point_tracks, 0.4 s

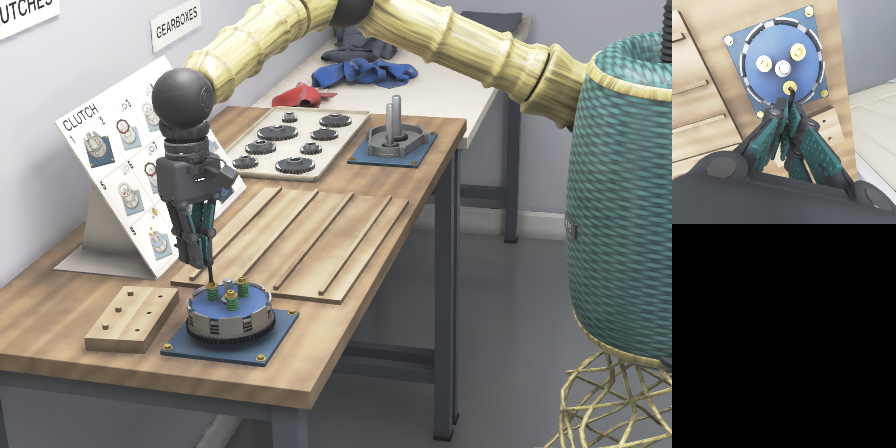R -206 43 1645, 4 95 31, -77 23 -59, 4. Base. Camera 793, -3 -92 -39
0: (188.0, 173.2, 1.608)
1: (201.3, 250.0, 1.652)
2: (187.5, 253.9, 1.638)
base: (0.000, 0.000, 0.000)

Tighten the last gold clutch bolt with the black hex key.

0: (183.2, 170.9, 1.606)
1: (196.9, 247.8, 1.650)
2: (185.8, 251.4, 1.637)
